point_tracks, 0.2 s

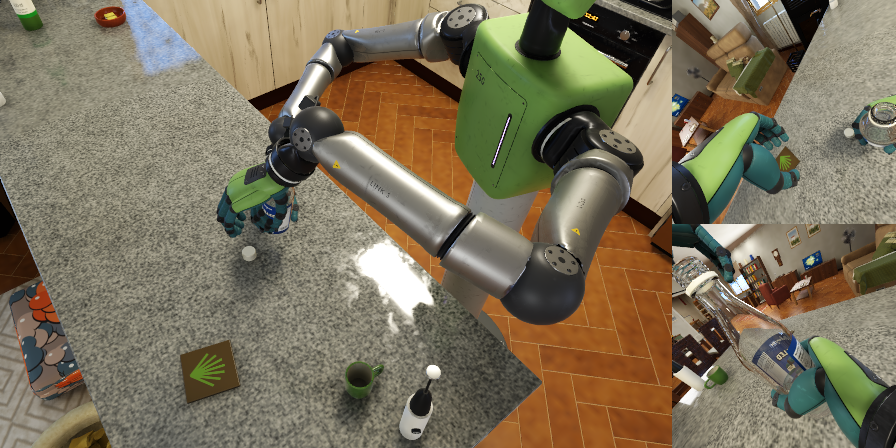R -112 -6 1008, 47 87 -14, -83 38 -40, 29, tips 15 24 122, 20 68 123, 4 67 123, -13 75 120, -28 85 109. L -129 -10 786, 0 64 77, 100 4 -3, 47, tips 15 -16 124, 21 -77 125, 4 -77 125, -13 -78 121, -28 -81 110. Camera 1778, 0 -64 -77
0: (257.9, 172.2, 1.026)
1: (292.8, 215.8, 1.018)
2: (272.6, 224.6, 0.999)
3: (0.015, 0.024, 0.122)
4: (0.020, 0.068, 0.123)
5: (0.004, 0.067, 0.123)
6: (-0.013, 0.075, 0.120)
7: (-0.028, 0.085, 0.109)
10: (247.6, 164.6, 0.694)
11: (277.5, 217.9, 0.785)
12: (237.9, 216.5, 0.787)
13: (0.015, -0.016, 0.124)
14: (0.021, -0.077, 0.125)
15: (0.004, -0.077, 0.125)
16: (-0.013, -0.078, 0.121)
17: (-0.028, -0.081, 0.110)

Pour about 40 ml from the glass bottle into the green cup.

0: (260.6, 186.4, 0.984)
1: (292.3, 234.8, 0.985)
2: (278.1, 241.2, 0.971)
3: (0.021, 0.064, 0.107)
4: (0.020, 0.048, 0.118)
5: (0.004, 0.063, 0.121)
6: (-0.013, 0.069, 0.119)
7: (-0.027, 0.082, 0.109)
10: (252.3, 155.1, 0.646)
11: (283.7, 211.2, 0.740)
12: (241.0, 213.4, 0.737)
13: (0.015, -0.017, 0.124)
17: (-0.028, -0.080, 0.109)
